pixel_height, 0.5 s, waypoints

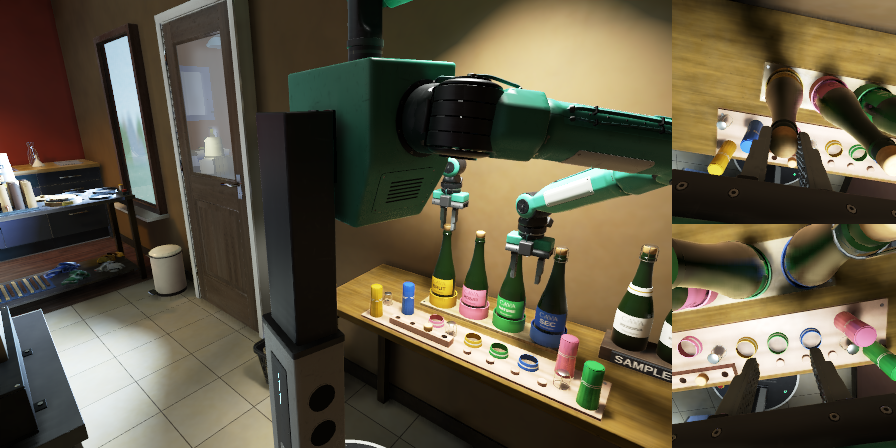R 525 468 969, 0 100 0, 75 0 -67, 53. L 381 400 1241, -1 100 0, 74 1 -68, 26. Base. Camera 700, -1 30 96, 100 2 0

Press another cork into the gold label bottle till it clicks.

R474296154501500501497 L447224302500500500474 B500500500
